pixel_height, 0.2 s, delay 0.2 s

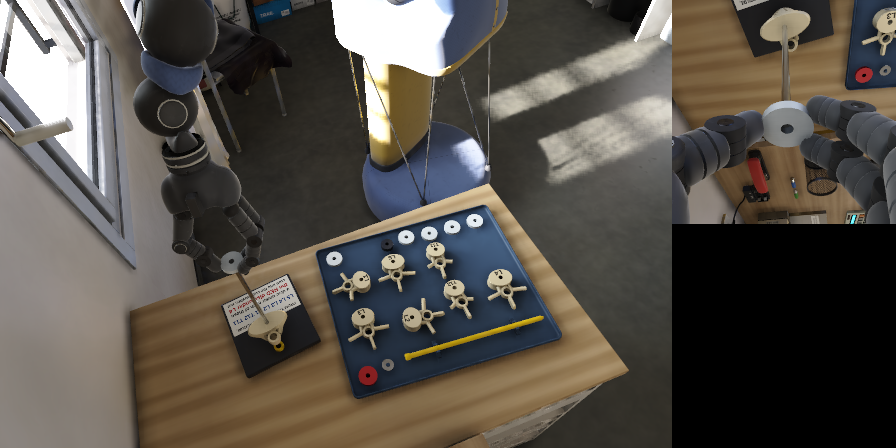R -243 605 379, 5 96 -29, 99 -2 10, 26, tips 0 -25 176, 15 25 178, -15 23 178. Base. Camera 935, -9 81 58, 99 11 0

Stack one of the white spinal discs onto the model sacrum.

R229261322494500500485t500513495i500488496m500490497 B500500500
